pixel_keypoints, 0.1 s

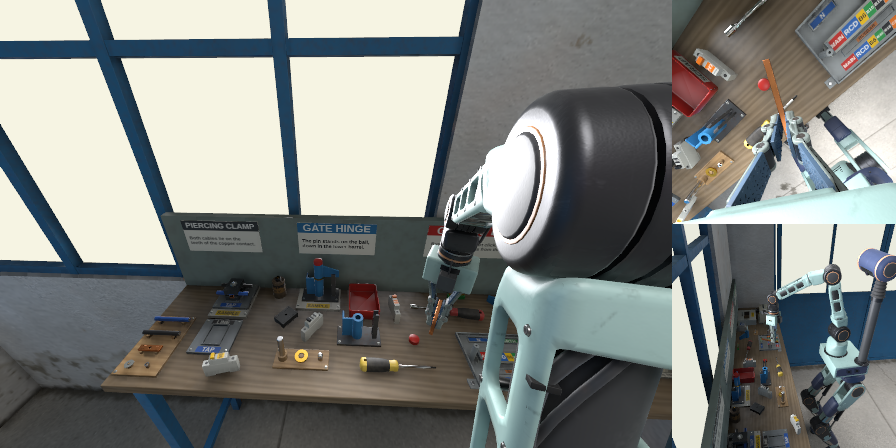R 241 228 582, -1 88 47, 85 26 -46, 7. Base. Camera 1505, 0 -89 -47

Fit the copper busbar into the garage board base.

R639588477621642479630649478
